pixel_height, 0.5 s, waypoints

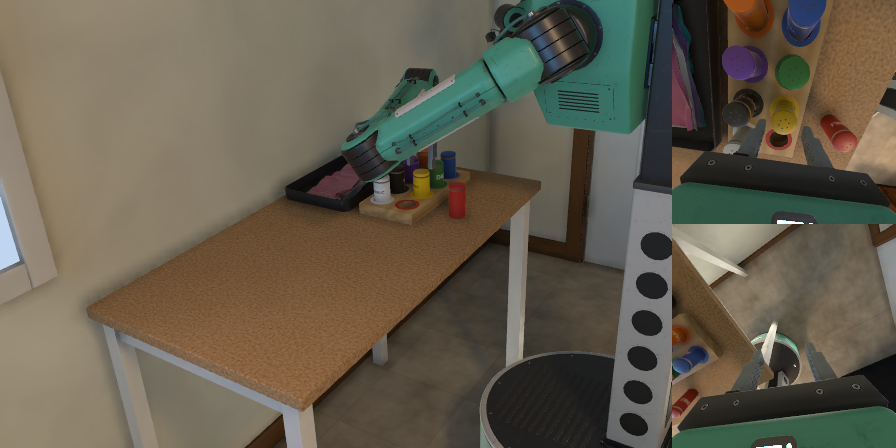R 461 577 2043, 0 100 0, 83 0 56, 61. L 171 659 1725, -1 100 0, 81 1 -59, 53. Base. Camera 779, -3 43 90, 100 8 0

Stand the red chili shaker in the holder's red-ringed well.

R507090203 L421157132500499500503 B500500500
